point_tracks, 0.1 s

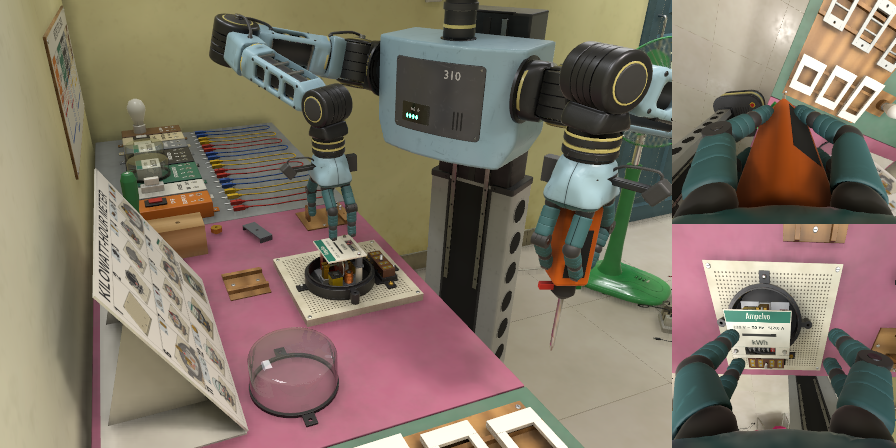R -9 -9 1086, 3 89 46, -38 -41 83, 93, tips 19 -54 131, 19 54 131, -19 54 132, -19 -54 132. L 284 43 697, 1 89 45, -72 32 -62, 19, tips 19 17 130, 19 -18 130, -19 -17 130, -19 17 130. Base. Camera 612, -1 -89 -45
0: (328.1, 159.0, 1.031)
1: (341.9, 230.6, 1.039)
2: (319.7, 206.7, 1.132)
3: (0.019, -0.054, 0.131)
4: (0.019, 0.054, 0.131)
5: (-0.019, 0.054, 0.132)
6: (-0.019, -0.054, 0.132)
10: (585.7, 165.9, 0.643)
11: (559.7, 263.8, 0.685)
12: (574.8, 252.4, 0.709)
13: (0.019, 0.017, 0.130)
14: (0.019, -0.018, 0.130)
15: (-0.019, -0.017, 0.130)
16: (-0.019, 0.017, 0.130)
base: (0.000, 0.000, 0.000)

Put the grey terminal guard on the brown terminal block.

0: (299.5, 149.9, 1.085)
1: (318.2, 216.7, 1.098)
2: (295.4, 195.6, 1.188)
4: (0.019, 0.055, 0.131)
5: (-0.019, 0.055, 0.132)
10: (584.8, 164.2, 0.644)
11: (562.0, 260.0, 0.689)
12: (571.4, 252.9, 0.705)
13: (0.017, -0.010, 0.116)
14: (0.021, 0.025, 0.098)
15: (-0.016, 0.025, 0.098)
16: (-0.016, -0.026, 0.098)
